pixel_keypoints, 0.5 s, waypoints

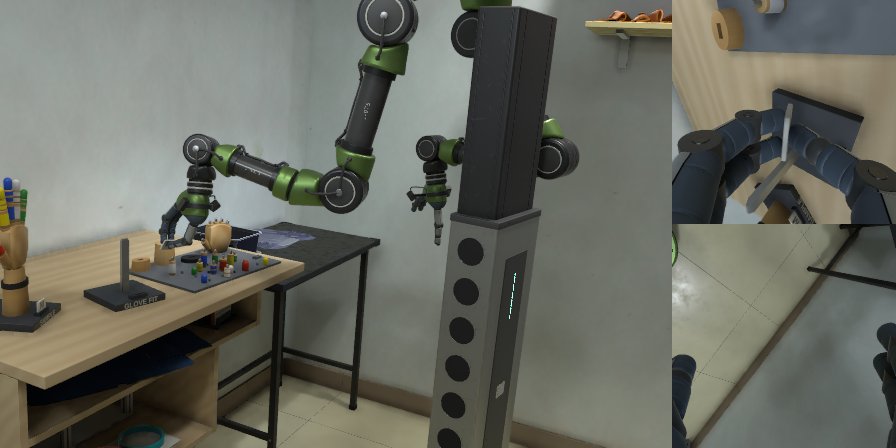R 271 -2 1991, -10 73 67, -31 -66 68, 126, tips 0 -75 146, 12 74 147, -12 74 147. L -399 39 1616, -58 72 39, 58 70 -43, 0, tips 0 10 145, 12 -6 147, -12 -6 146. Base. Camera 552, 7 -97 -22

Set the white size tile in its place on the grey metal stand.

R598451500i500500500m500500500 L313497449306571445300563450t500494497i500506498m500506498 B500500500
